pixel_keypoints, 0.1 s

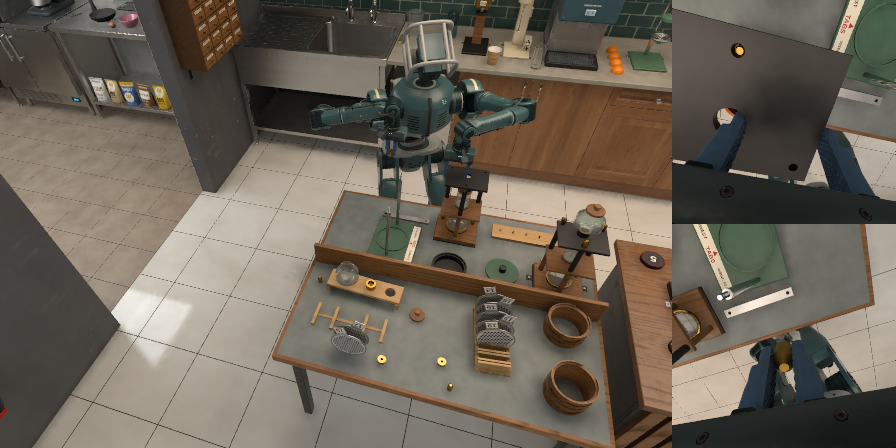R 229 -298 1789, 5 69 72, -92 -25 31, 17. L 484 -204 1748, 4 69 72, -95 -19 23, 67. Base. Camera 1480, -5 -69 -73

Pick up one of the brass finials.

R555355500556392501552391499 L623389501609422500627426502 B500500500
